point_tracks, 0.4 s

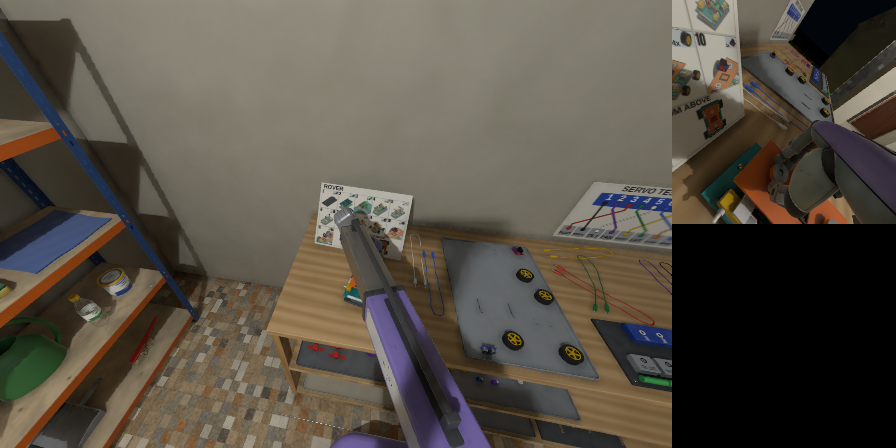R 145 138 1018, 0 76 65, 97 15 -18, 22, tips 15 28 122, 24 65 123, 6 65 123, -8 28 64, -18 31 56. Base. Camera 1680, 0 -76 -65
0: (373.2, 235.3, 0.939)
1: (365.3, 255.6, 1.021)
2: (375.3, 257.4, 1.014)
3: (0.015, 0.028, 0.122)
4: (0.024, 0.065, 0.123)
5: (0.006, 0.065, 0.123)
6: (-0.008, 0.028, 0.064)
7: (-0.018, 0.031, 0.056)
base: (0.000, 0.000, 0.000)

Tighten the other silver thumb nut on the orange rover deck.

0: (373.4, 235.3, 0.938)
1: (365.7, 259.5, 1.004)
2: (375.0, 253.7, 1.028)
3: (0.015, 0.023, 0.122)
4: (0.024, 0.074, 0.123)
5: (0.006, 0.071, 0.123)
6: (-0.008, 0.028, 0.067)
7: (-0.017, 0.031, 0.058)
